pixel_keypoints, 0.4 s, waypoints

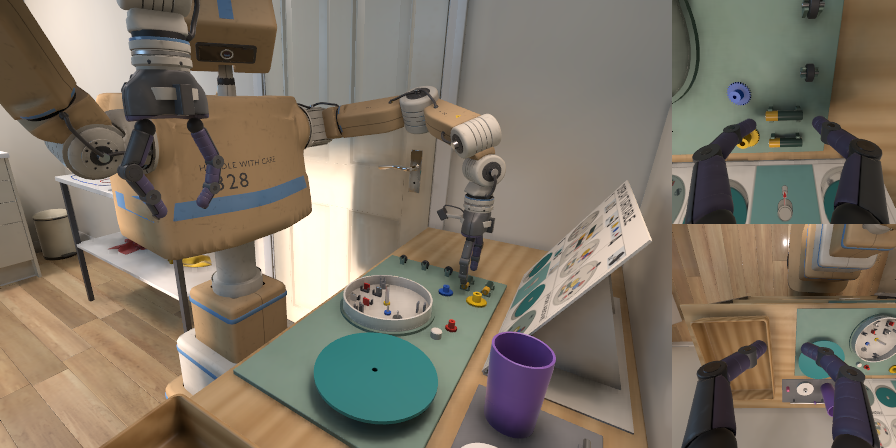R -189 -28 437, -1 95 32, 61 -25 75, 40, tips 0 -29 146, 0 28 146. L 305 108 814, 0 95 32, 57 -26 78, 66, tips 0 42 146, 0 -41 147. Base. Camera 410, 1 -95 -32

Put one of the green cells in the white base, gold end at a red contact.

R333311500321473496370458503t500499500i500500500 L637506508634570501626588515t500492500i500508500 B500499500
